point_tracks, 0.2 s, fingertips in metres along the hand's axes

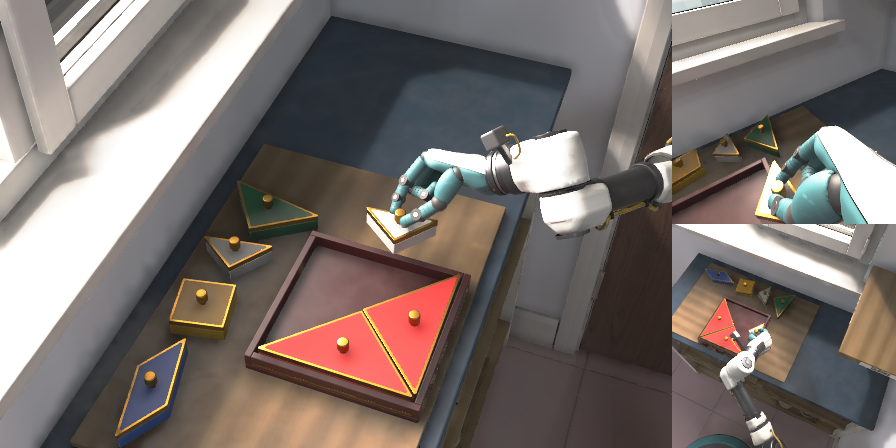R 92 -16 1337, -67 70 25, -45 -65 61, 3, tips 15 34 124, 16 59 125, 7 45 63, -10 42 56, -22 41 51. Base. Camera 1084, 0 -69 -72
0: (463.5, 148.3, 1.307)
1: (406.4, 216.9, 1.330)
2: (398.1, 206.1, 1.344)
3 thumb: (0.015, 0.034, 0.124)
4 index: (0.016, 0.059, 0.125)
5 middle: (0.007, 0.045, 0.063)
6 ring: (-0.010, 0.042, 0.056)
7 little: (-0.022, 0.041, 0.051)
base: (0.000, 0.000, 0.000)

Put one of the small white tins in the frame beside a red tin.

0: (480.7, 174.8, 1.291)
1: (420.0, 240.5, 1.320)
2: (413.5, 230.5, 1.332)
3 thumb: (0.017, 0.047, 0.120)
4 index: (0.018, 0.048, 0.121)
7 little: (-0.021, 0.041, 0.051)
